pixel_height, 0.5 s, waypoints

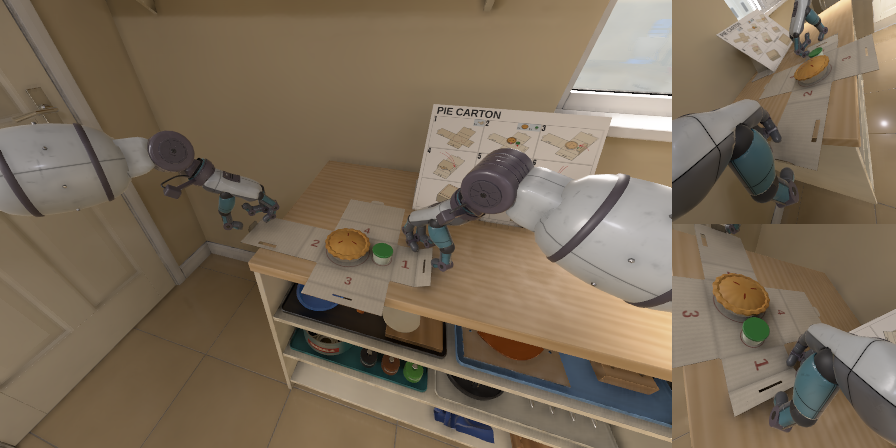R 212 440 427, 9 98 -15, -40 17 90, 31, tips 24 22 135, 24 94 138, 8 54 93. L -222 430 542, 5 100 5, -94 7 -33, 31, tips 24 -22 136, 24 -94 137, 8 -55 93. Base. Head 25 38. Camera 450, 0 62 78, 100 0 0

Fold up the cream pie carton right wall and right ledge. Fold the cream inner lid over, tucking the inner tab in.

R424258007499500499501t500500501i499502502m501500500 L253229003504465495499t500499499i500499501m500500500 B500500500 E499500
